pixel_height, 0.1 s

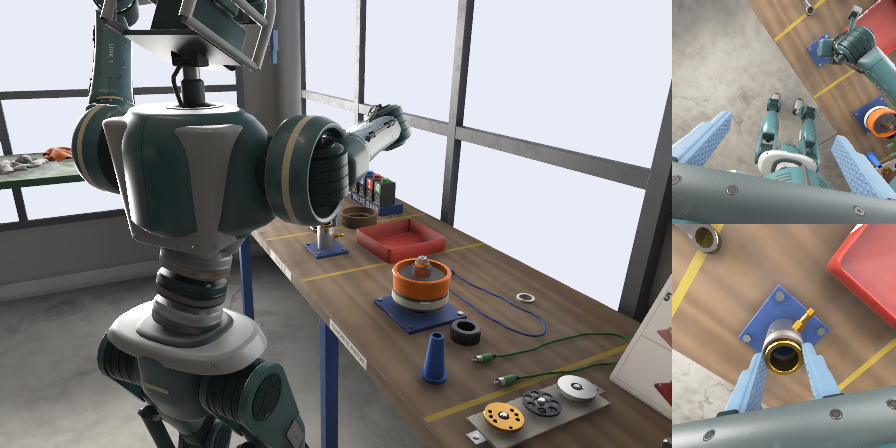R -26 478 1310, 0 100 0, 98 0 -21, 39. L -203 38 1246, 0 100 0, 91 0 -41, 110. Base. Camera 568, 0 35 94, 100 0 0

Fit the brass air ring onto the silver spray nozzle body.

R325220090500500500495 B500500500
